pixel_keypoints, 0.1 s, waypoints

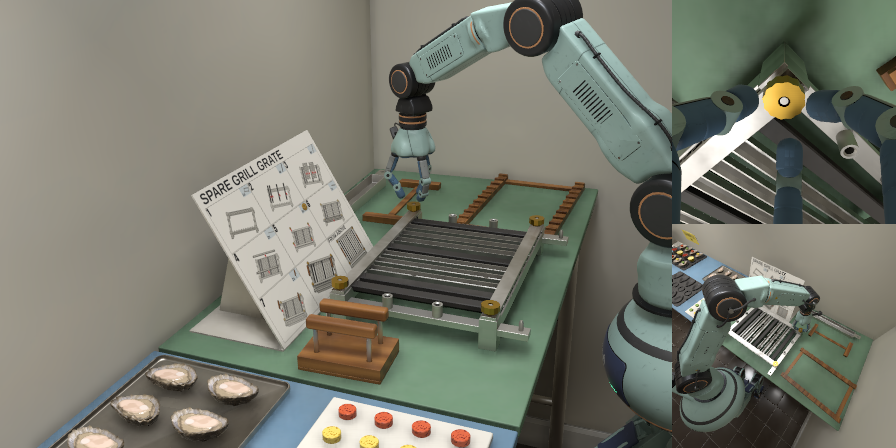R 172 -70 1639, 5 92 38, 99 1 -15, 34, tips 0 -26 147, 19 13 146, -19 16 146. Base. Camera 664, -4 -93 -38

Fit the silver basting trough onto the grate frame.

R575364497562442497590442497t500500500i503500501m498498500 B500500500
